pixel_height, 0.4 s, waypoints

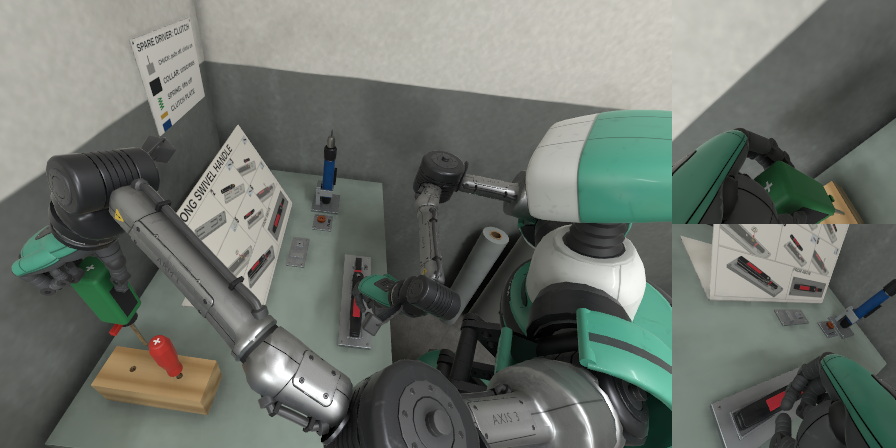R 116 585 363, -2 100 1, -52 -2 86, 0, tips 17 38 106, 19 57 108, 6 43 74, -10 41 66, -21 39 60. L -290 368 259, 0 100 0, 99 -1 -13, 36, tips 16 -21 124, 25 -72 126, 7 -72 126, -10 -43 56, -22 -42 51. Base. Camera 661, 6 67 74, 100 -9 0

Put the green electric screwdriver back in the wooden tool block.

R365314076500499499500t500500501i500500500m500500500r500500500l501500499 L078299281500500501485t502467489i498517495m499516494r500500500l500500500 B500500500
